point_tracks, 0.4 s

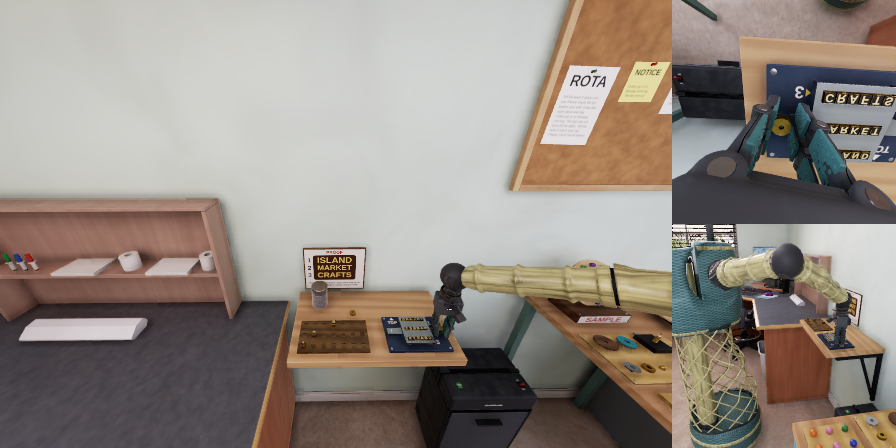R 383 379 816, 0 91 41, -98 -9 20, 23. Base. Camera 728, 0 -91 -41
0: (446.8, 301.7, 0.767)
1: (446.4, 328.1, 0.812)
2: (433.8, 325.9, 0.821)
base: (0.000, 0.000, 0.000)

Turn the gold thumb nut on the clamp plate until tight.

0: (447.6, 301.8, 0.768)
1: (448.7, 327.1, 0.817)
2: (433.1, 327.6, 0.815)
